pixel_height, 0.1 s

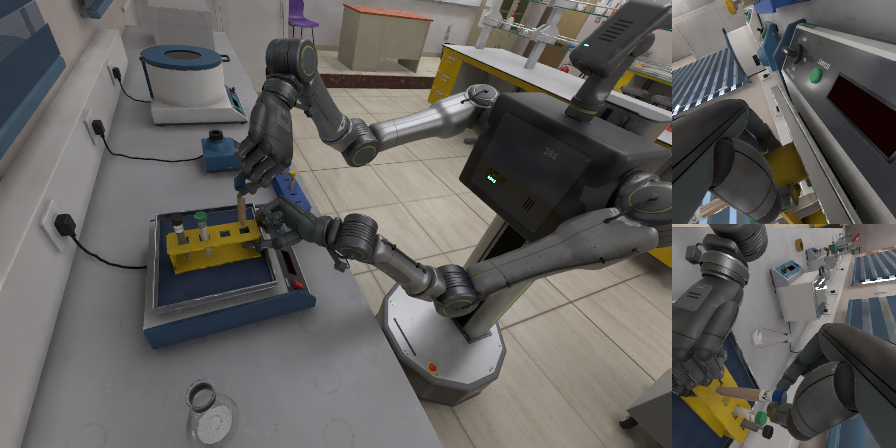R -130 343 477, -61 76 -23, 45 9 -89, 5, tips 20 39 148, 19 71 149, 8 53 74, -12 51 67, -26 50 60. L -128 491 481, -92 28 -29, 30 0 -95, 12, tips 18 -35 146, 18 -75 147, 7 -54 74, -12 -51 66, -26 -50 60. Camera 623, 9 66 75, 99 -14 0

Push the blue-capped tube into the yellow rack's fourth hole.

R242182280501500501495t504527489i505473488m500500501r500500500l501500500 L248236132500500500488t502478494i503522493m500500501r500500500l501501501
